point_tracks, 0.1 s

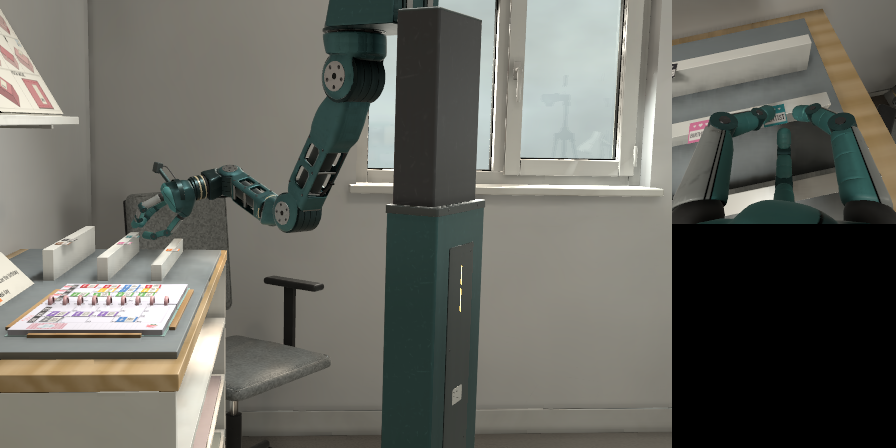R -474 6 2006, -79 60 12, 41 36 84, 25, tips 0 -21 153, 18 10 152, -18 10 153. Base. Camera 1205, 2 -99 -12
0: (179.0, 195.6, 1.991)
1: (135.9, 222.0, 1.987)
2: (147.1, 228.5, 2.025)
3: (0.000, -0.021, 0.153)
4: (0.018, 0.010, 0.152)
5: (-0.018, 0.010, 0.153)
base: (0.000, 0.000, 0.000)

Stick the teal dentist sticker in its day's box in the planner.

0: (178.2, 198.3, 1.991)
1: (135.1, 224.7, 1.986)
2: (146.4, 231.3, 2.025)
5: (-0.019, 0.011, 0.152)
